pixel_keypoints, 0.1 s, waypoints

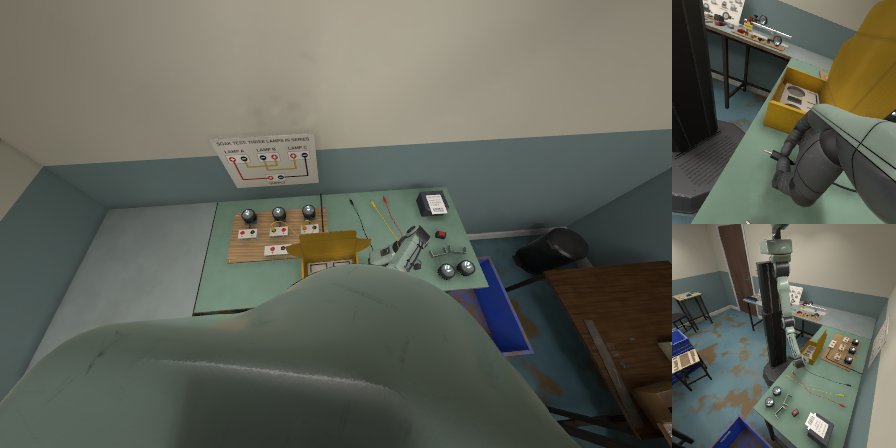R 182 227 989, -1 73 68, -100 -3 1, 0, tips 23 42 129, 25 66 131, 8 54 76, -14 51 68. Base. Camera 994, 0 -50 -86

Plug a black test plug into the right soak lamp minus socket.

R547550480544572489540572490t500507497i501493496m500500500r500500500 B500500501
